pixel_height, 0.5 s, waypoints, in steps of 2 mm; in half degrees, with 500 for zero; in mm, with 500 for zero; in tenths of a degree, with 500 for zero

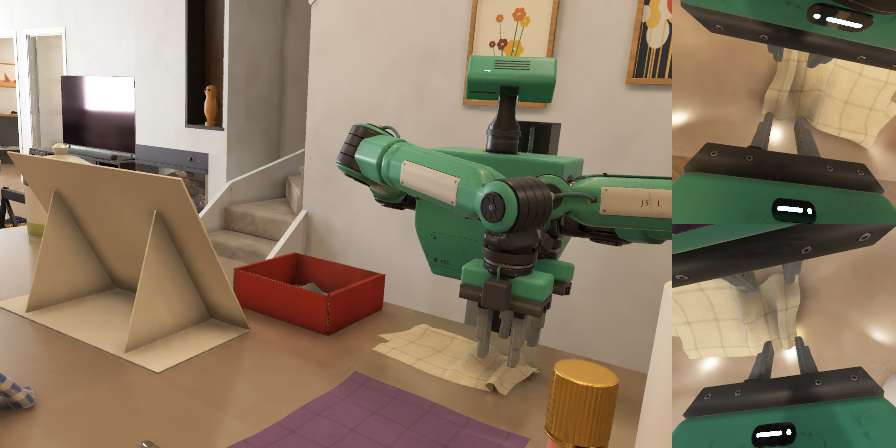R 242 315 721, 2 100 4, 81 0 -58, 32. L 295 317 795, -13 98 -17, -81 0 58, 32. Base. Camera 1286, 1 20 98, 100 -6 0

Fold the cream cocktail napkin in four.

R490349486499499499497 L518333484499500499497 B500500500
